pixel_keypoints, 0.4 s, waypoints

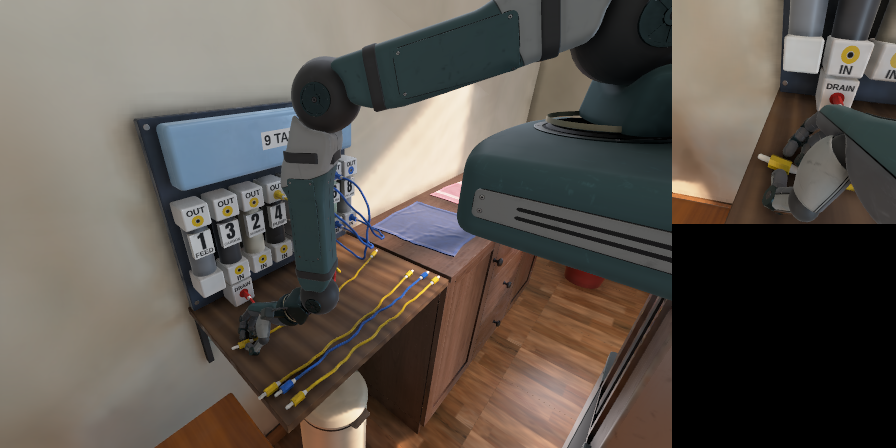R -204 271 693, -48 87 7, -55 -36 75, 10, tips 17 29 106, 17 65 107, 6 44 74. Camera 550, -2 -89 -45

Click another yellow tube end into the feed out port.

R433613503410689503406676503t500500500i500501500m500500500
